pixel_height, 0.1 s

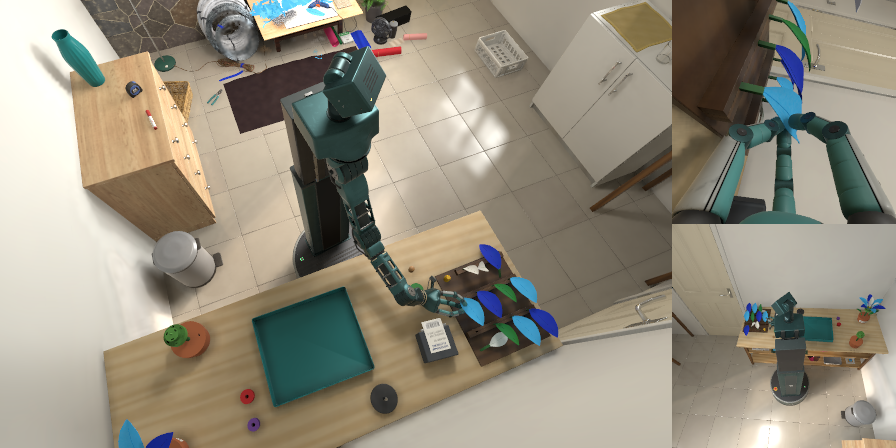R 471 1398 265, 97 3 -23, -5 -94 -33, 4, tips 0 -7 153, 13 8 153, -8 5 153. Base. Camera 1478, -1 92 40, 100 1 0

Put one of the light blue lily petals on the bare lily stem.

R461306080500500500496t500504497i492495496m507496495 B500500500
